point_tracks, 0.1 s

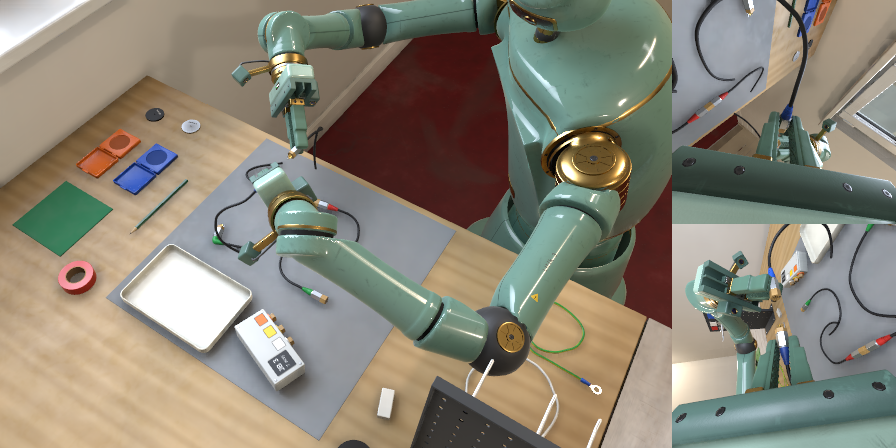R -63 -135 1002, 14 96 -23, -38 27 89, 13. L -108 -68 954, -34 -41 85, -43 -74 -52, 13. Camera 885, 0 -60 -80
0: (289.0, 78.7, 1.029)
1: (301.2, 139.2, 0.987)
2: (294.7, 146.8, 1.017)
10: (287.9, 209.2, 0.852)
11: (262.7, 172.4, 0.945)
12: (272.9, 188.5, 0.963)

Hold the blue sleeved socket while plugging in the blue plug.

0: (283.0, 84.7, 1.022)
1: (293.4, 147.5, 0.985)
2: (289.6, 152.0, 1.003)
10: (288.0, 209.8, 0.852)
11: (264.9, 176.0, 0.949)
12: (271.0, 185.5, 0.959)
